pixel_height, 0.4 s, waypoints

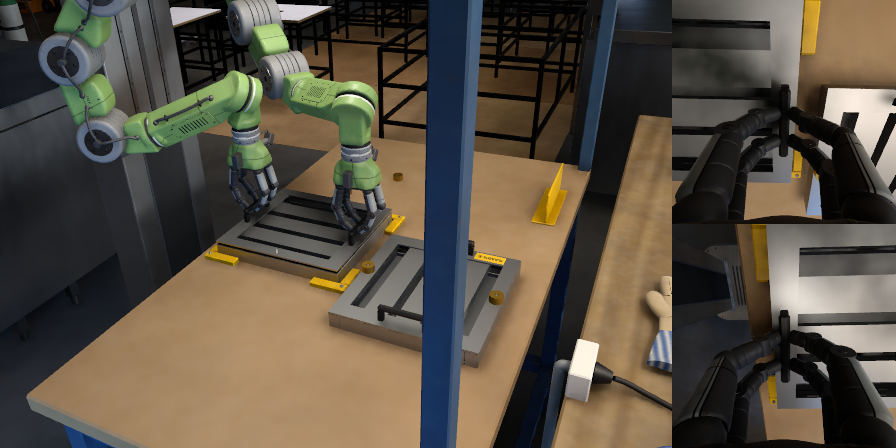R -215 640 1247, 0 100 1, 89 0 -46, 5, tips 19 -9 146, 18 12 146, -18 12 146, -18 -10 146. L 14 640 1127, 0 100 0, 89 0 -46, 5, tips 18 11 146, 18 -11 146, -18 -10 146, -18 11 146. Base. Camera 709, -3 49 87, 100 5 0

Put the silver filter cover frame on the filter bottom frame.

R255203062500500500495t500514494i500480489m500480489r500519490 L360224064500500500495t500486493i500520490m500520490r500480489 B500500500
